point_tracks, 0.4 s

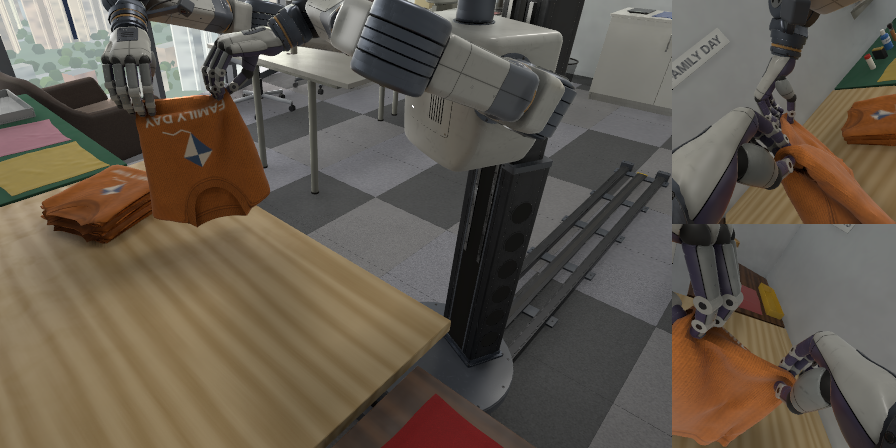R -329 -205 815, 7 94 32, 24 30 -92, 4, tips 15 42 122, 21 61 125, 4 61 125, -12 57 122, -27 59 109. L -205 -240 840, -41 83 37, 86 22 46, 1, tips 17 -43 122, 21 -59 125, 4 -59 124, -12 -55 122, -27 -57 109. Base. Camera 1387, 0 -84 -55
0: (133.5, 33.1, 0.776)
1: (148.8, 106.0, 0.826)
2: (146.9, 106.9, 0.803)
3: (0.015, 0.042, 0.122)
4: (0.021, 0.061, 0.125)
5: (0.004, 0.061, 0.125)
6: (-0.012, 0.057, 0.122)
7: (-0.027, 0.059, 0.109)
10: (244.2, 25.3, 0.795)
11: (227.5, 92.9, 0.845)
12: (216.1, 88.7, 0.836)
13: (0.017, -0.043, 0.122)
14: (0.021, -0.059, 0.125)
15: (0.004, -0.059, 0.124)
16: (-0.012, -0.055, 0.122)
17: (-0.027, -0.057, 0.109)
base: (0.000, 0.000, 0.000)

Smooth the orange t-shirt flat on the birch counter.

0: (129.5, 32.2, 0.789)
1: (144.0, 104.7, 0.829)
2: (141.5, 104.6, 0.809)
3: (0.017, 0.051, 0.119)
4: (0.021, 0.054, 0.122)
5: (0.004, 0.057, 0.124)
10: (243.1, 27.6, 0.807)
11: (222.4, 93.6, 0.847)
12: (211.9, 88.9, 0.838)
13: (0.016, -0.052, 0.118)
14: (0.020, -0.051, 0.122)
15: (0.004, -0.057, 0.124)
16: (-0.012, -0.055, 0.121)
17: (-0.027, -0.058, 0.109)
